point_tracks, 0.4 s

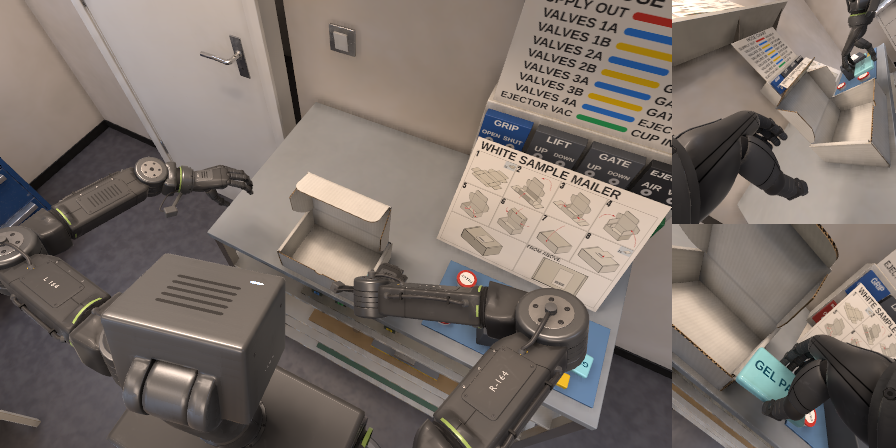R 106 149 965, 5 54 84, 44 -76 47, 49, tips 13 8 104, 18 70 105, 3 70 105, -10 71 102, -23 65 92. L -240 -67 1030, 46 39 80, -85 45 27, 58, tips 13 -4 105, 18 -75 105, 3 -75 105, -11 -75 102, -23 -76 91. Base. Camera 1838, -5 -54 -84
0: (383.7, 263.8, 0.864)
1: (375.3, 301.0, 0.948)
2: (387.2, 275.6, 0.981)
3: (0.013, 0.008, 0.104)
4: (0.018, 0.070, 0.105)
5: (0.003, 0.070, 0.105)
6: (-0.010, 0.071, 0.102)
7: (-0.023, 0.065, 0.092)
10: (201.8, 171.6, 0.933)
11: (224.1, 202.9, 1.040)
12: (249.3, 188.0, 1.019)
13: (0.013, -0.004, 0.105)
14: (0.018, -0.075, 0.105)
15: (0.003, -0.075, 0.105)
16: (-0.011, -0.075, 0.102)
17: (-0.023, -0.076, 0.091)
base: (0.000, 0.000, 0.000)

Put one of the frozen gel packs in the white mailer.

0: (346.6, 238.9, 0.923)
1: (343.1, 273.5, 1.011)
2: (352.7, 255.3, 1.036)
3: (0.014, 0.036, 0.099)
4: (0.017, 0.054, 0.104)
5: (0.003, 0.061, 0.104)
6: (-0.010, 0.067, 0.102)
10: (201.7, 171.7, 0.933)
11: (224.0, 203.0, 1.040)
12: (249.2, 188.2, 1.019)
13: (0.012, -0.003, 0.105)
17: (-0.023, -0.076, 0.092)
